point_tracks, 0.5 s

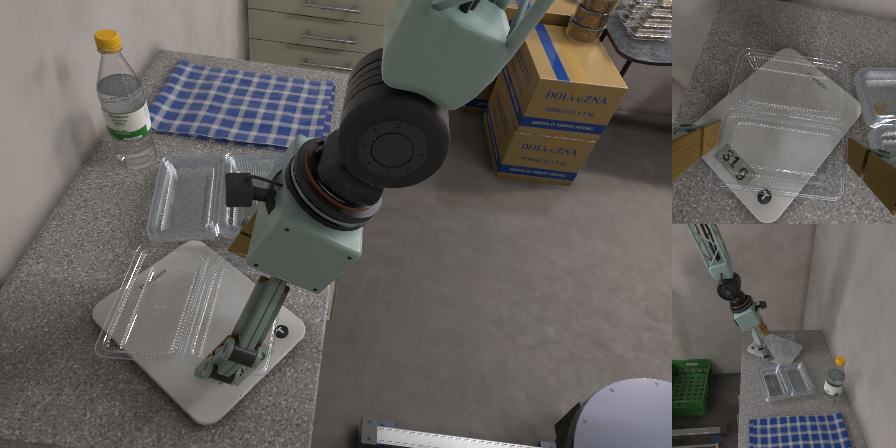R -134 101 622, -53 55 64, 6 -73 68, 164. Camera 575, 9 -67 -73
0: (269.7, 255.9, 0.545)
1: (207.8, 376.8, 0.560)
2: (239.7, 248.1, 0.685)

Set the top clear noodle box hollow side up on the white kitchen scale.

0: (269.5, 256.1, 0.545)
1: (206.6, 381.9, 0.556)
2: (240.4, 245.1, 0.689)
